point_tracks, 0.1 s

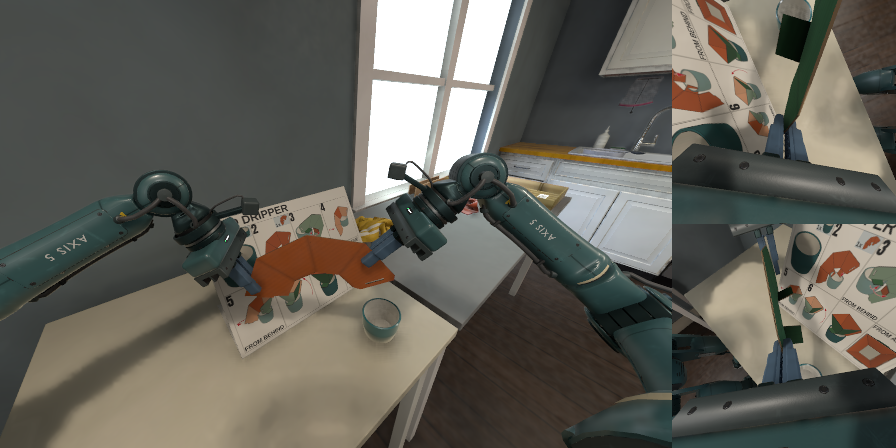R 58 60 398, -70 63 34, -6 -53 85, 1. L -153 113 418, 42 76 51, 7 53 -85, 4. Base. Camera 1285, 0 -89 -46
0: (424.3, 213.4, 0.357)
1: (369.0, 260.8, 0.389)
2: (366.9, 253.0, 0.407)
10: (207.8, 237.2, 0.357)
11: (251.4, 288.8, 0.408)
12: (254.5, 279.0, 0.428)
base: (0.000, 0.000, 0.000)

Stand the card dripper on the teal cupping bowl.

0: (424.4, 213.3, 0.356)
1: (369.0, 260.6, 0.389)
2: (366.9, 253.1, 0.406)
10: (207.8, 237.2, 0.357)
11: (251.6, 287.9, 0.409)
12: (254.2, 279.7, 0.427)
